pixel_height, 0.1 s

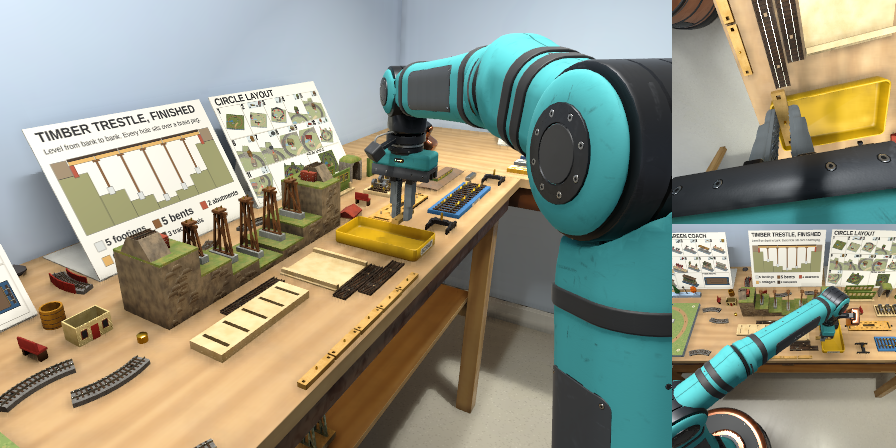R 123 340 882, 0 100 0, -84 0 54, 13. Base. Camera 445, 0 38 92, 100 1 0

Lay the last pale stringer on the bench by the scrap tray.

R421235069500500499495 B500500500
